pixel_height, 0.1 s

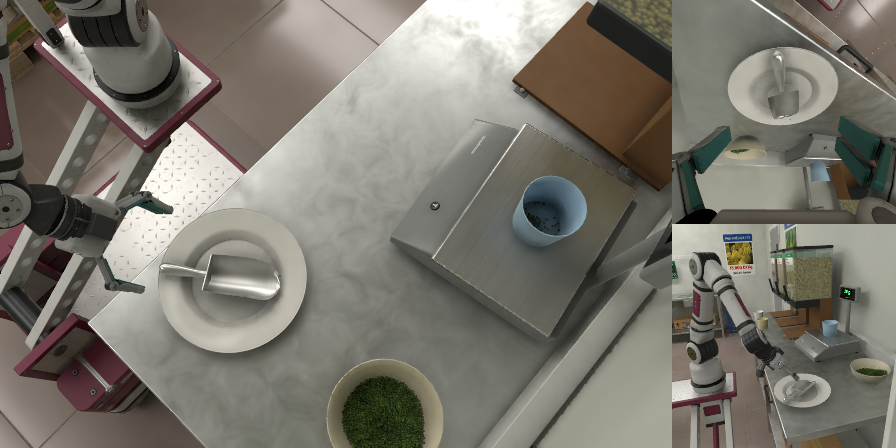R -292 953 264, 61 79 -8, 22 -7 97, 120. Camera 1115, 0 95 31, 100 0 0

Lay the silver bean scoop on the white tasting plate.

R150248170500500500500
